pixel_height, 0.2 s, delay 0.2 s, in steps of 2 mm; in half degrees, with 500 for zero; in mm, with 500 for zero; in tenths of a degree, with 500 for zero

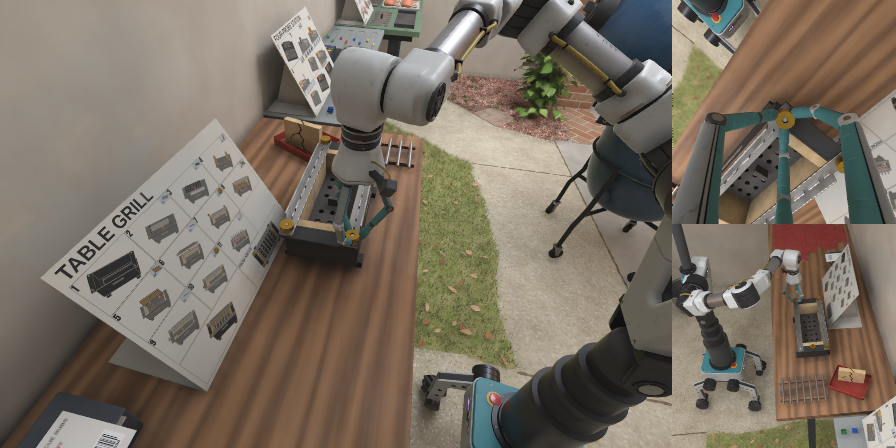R 45 468 449, 1 100 0, -100 1 2, 20, tips 0 -15 198, 16 9 199, -13 8 198. Base. Camera 1462, 2 70 71, 100 -3 0

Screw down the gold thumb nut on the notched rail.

R352234497500617500503t500526489i466479483m531484485 B500500500
